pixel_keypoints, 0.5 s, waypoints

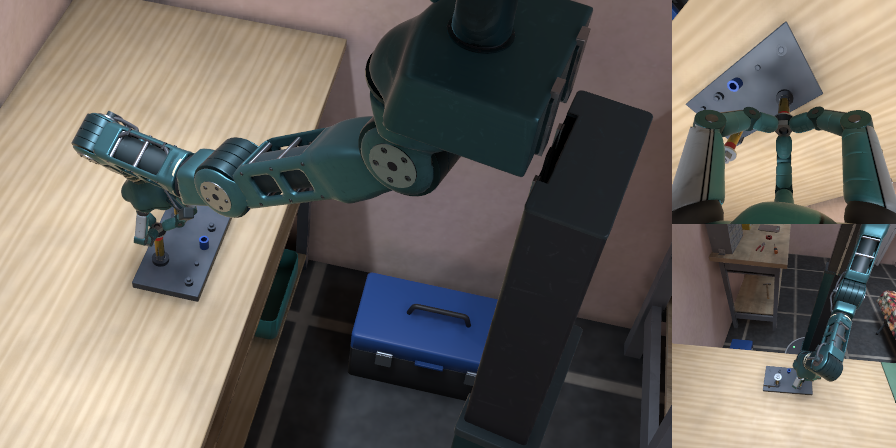R -305 12 1747, -5 66 75, -97 15 -20, 15, tips 0 -16 135, 14 8 135, -14 8 135. Base. Camera 1432, 5 -66 -75

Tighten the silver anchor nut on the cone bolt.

R316438499326497505318523493t500498500i501501500m499501500 B500500500
